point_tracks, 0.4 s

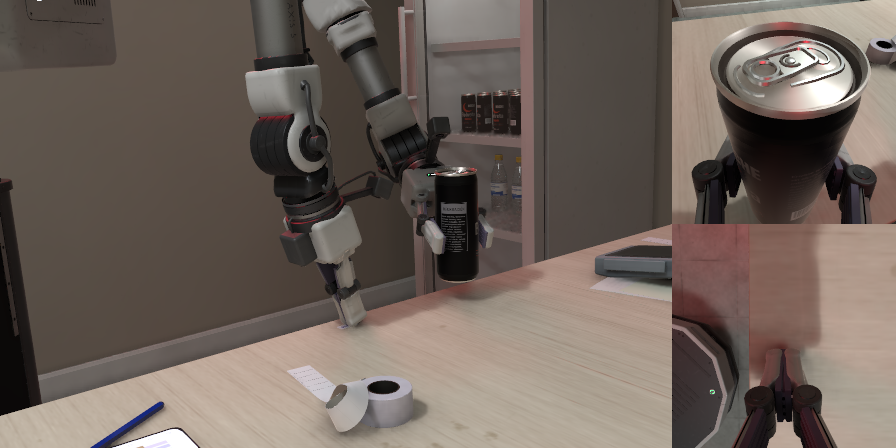R 18 103 901, 31 87 38, 60 13 -79, 0. L 155 16 940, 23 55 -80, -97 11 -21, 50. Camera 311, -6 -97 -21
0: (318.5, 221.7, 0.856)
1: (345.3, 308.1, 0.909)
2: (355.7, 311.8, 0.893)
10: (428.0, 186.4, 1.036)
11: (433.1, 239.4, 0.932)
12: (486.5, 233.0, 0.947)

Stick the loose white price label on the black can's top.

0: (324.4, 232.2, 0.863)
1: (350.0, 317.0, 0.917)
2: (360.6, 320.9, 0.902)
10: (428.1, 186.4, 1.036)
11: (436.3, 239.1, 0.933)
12: (483.6, 233.4, 0.946)
